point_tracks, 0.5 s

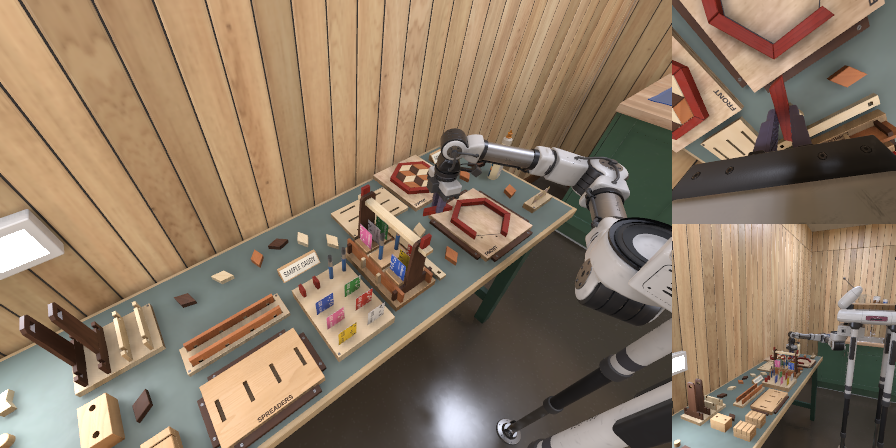R 318 -55 1007, 4 69 72, 25 69 -67, 17. Base. Camera 809, -4 -69 -72
0: (444.5, 174.9, 0.920)
1: (433.8, 201.6, 1.019)
2: (439.3, 209.3, 0.995)
base: (0.000, 0.000, 0.000)

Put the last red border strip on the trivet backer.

0: (492.9, 187.3, 0.897)
1: (478.5, 214.3, 0.994)
2: (482.7, 221.2, 0.973)
